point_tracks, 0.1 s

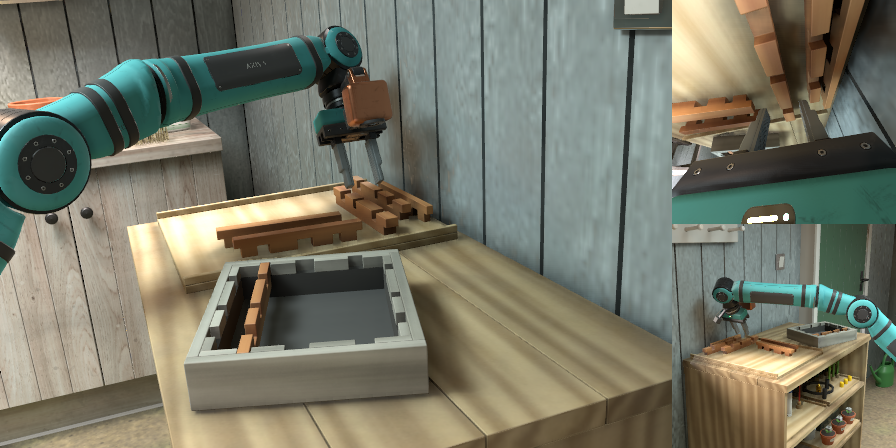R 46 -77 1120, 24 95 -19, 94 -17 31, 42. Camera 348, -8 -95 -30
0: (345.2, 110.9, 1.143)
1: (345.2, 179.9, 1.110)
2: (379.7, 174.3, 1.129)

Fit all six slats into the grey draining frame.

0: (346.1, 117.0, 1.144)
1: (346.2, 186.1, 1.111)
2: (380.6, 180.4, 1.130)
